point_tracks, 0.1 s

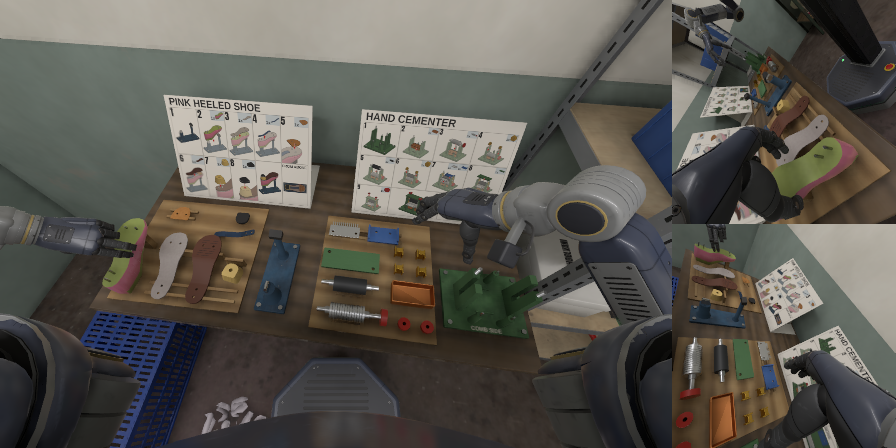R 204 25 516, 0 55 84, -64 -64 42, 96, tips 15 -12 123, 21 106 124, 4 106 125, -13 107 122, -28 104 102. L -537 61 650, 3 22 97, -99 -9 5, 61, tips 15 -9 124, 24 -85 126, 6 -85 125, -10 -40 66, -21 -39 60. Base. Head 0 57. Camera 698, 0 -54 -84
0: (466.7, 197.1, 0.415)
1: (467.0, 257.3, 0.491)
2: (417.9, 217.2, 0.540)
3: (0.015, -0.012, 0.123)
4: (0.021, 0.106, 0.124)
5: (0.004, 0.106, 0.125)
6: (-0.013, 0.107, 0.122)
7: (-0.028, 0.104, 0.102)
10: (62.4, 240.3, 0.534)
11: (97.0, 246.7, 0.653)
12: (128.8, 250.0, 0.648)
13: (0.015, -0.009, 0.124)
14: (0.024, -0.085, 0.126)
15: (0.006, -0.085, 0.125)
16: (-0.010, -0.040, 0.066)
17: (-0.021, -0.039, 0.060)
base: (0.000, 0.000, 0.000)
head: (0.001, 0.994)

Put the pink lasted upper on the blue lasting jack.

0: (466.7, 197.0, 0.415)
1: (466.9, 257.2, 0.492)
2: (417.8, 217.2, 0.540)
10: (69.2, 244.2, 0.547)
11: (101.8, 249.7, 0.666)
12: (133.1, 253.0, 0.662)
17: (-0.021, -0.039, 0.059)
